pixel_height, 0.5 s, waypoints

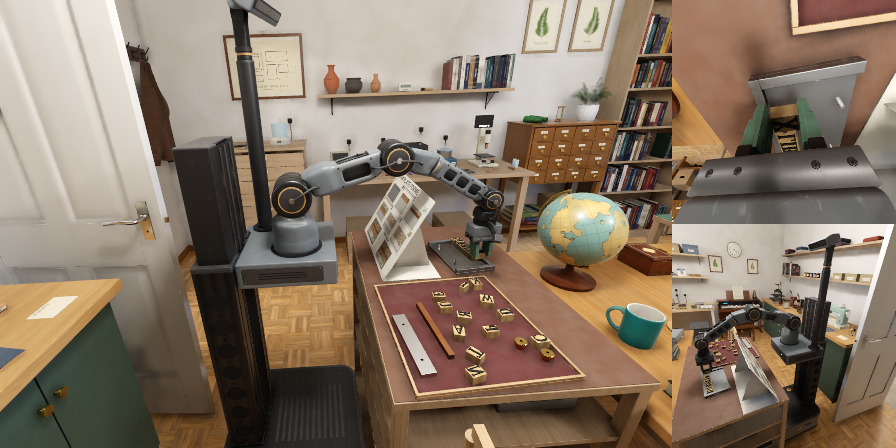R 467 512 968, 0 100 0, -99 0 -16, 33. Base. Camera 574, -1 38 93, 100 3 0

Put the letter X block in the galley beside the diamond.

R479256038500500500494 B500500500
